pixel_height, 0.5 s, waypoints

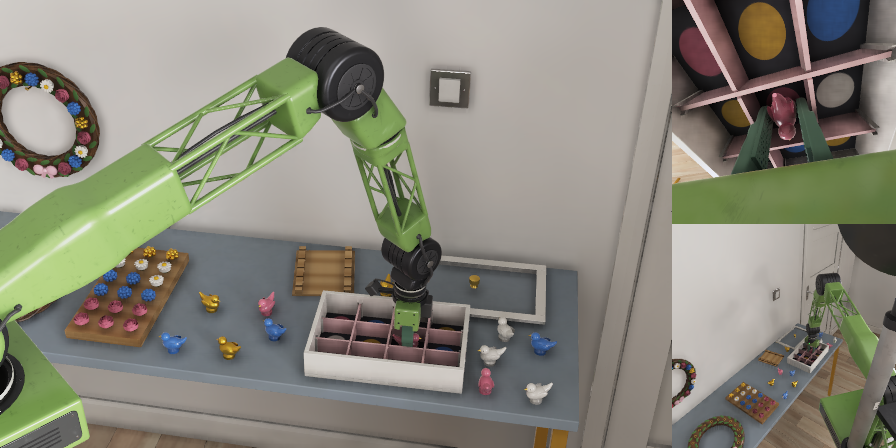R 128 1320 1496, 0 100 0, 18 0 98, 31. Base. Camera 1339, -1 56 83, 100 2 0

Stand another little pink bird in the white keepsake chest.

R411325077500493500513 B500500500
